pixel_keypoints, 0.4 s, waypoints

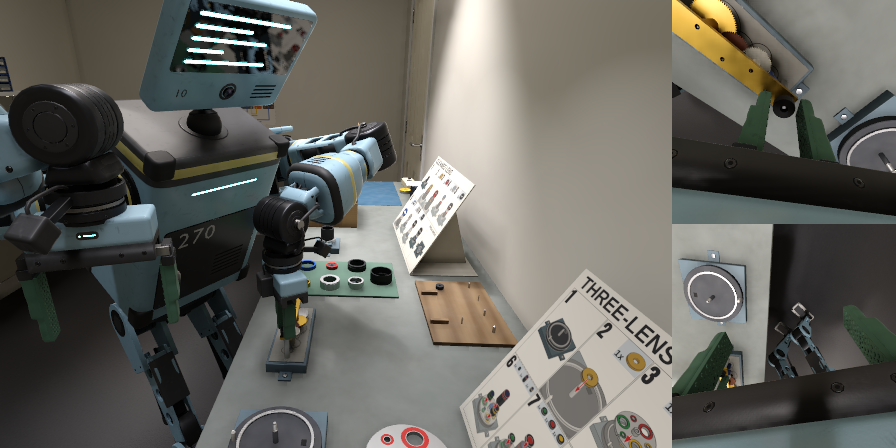R -243 103 434, -1 94 34, -96 9 -27, 110. L -91 188 726, 0 94 34, 43 31 -85, 27. Base. Camera 514, 1 -94 -34

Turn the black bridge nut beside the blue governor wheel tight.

R256483500 L447563501448655515452646486 B500500500
